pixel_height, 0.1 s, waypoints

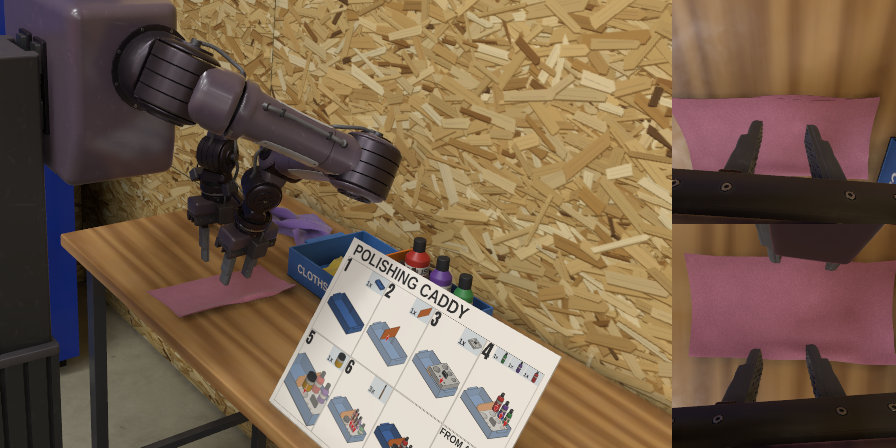R -129 782 1555, -21 95 22, 72 0 69, 42. L -177 781 1644, 3 100 -5, 86 0 51, 41. Base. Camera 846, 3 39 92, 100 -8 0

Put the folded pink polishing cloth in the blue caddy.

R237274060501510501500 L214254060499492499503 B500500500
